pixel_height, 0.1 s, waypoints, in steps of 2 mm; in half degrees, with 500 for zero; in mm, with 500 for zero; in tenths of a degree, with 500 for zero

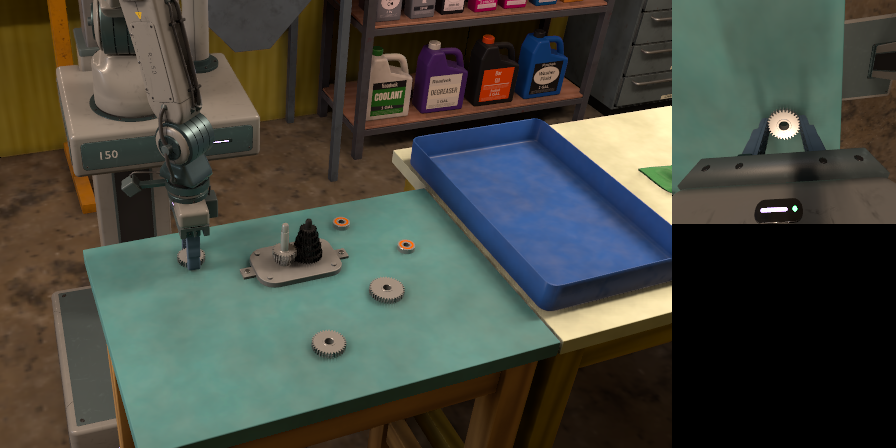R -187 861 1100, 0 100 0, -31 0 95, 42. Base. Camera 1676, 4 58 81, 100 -7 0

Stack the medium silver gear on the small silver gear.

R199225437500500500490 B499500500
